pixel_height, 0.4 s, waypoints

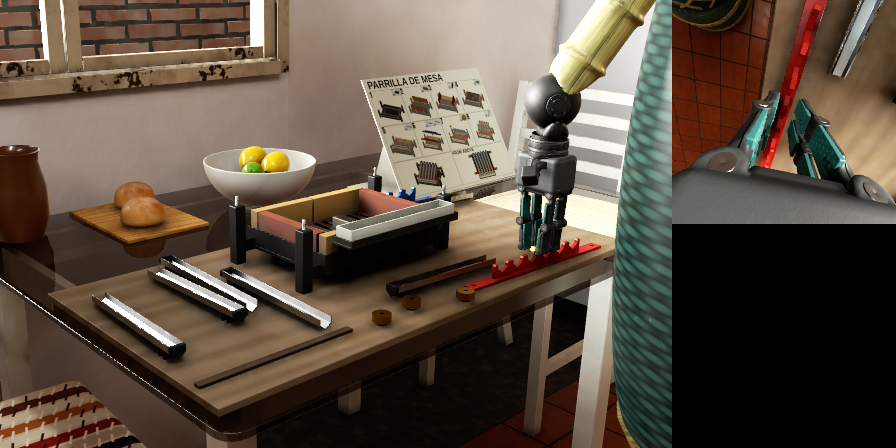R 346 430 1307, 0 100 1, -63 -1 78, 24. Base. Camera 515, 0 30 95, 100 -2 0

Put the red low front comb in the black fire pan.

R537252061500500500496 B500500500
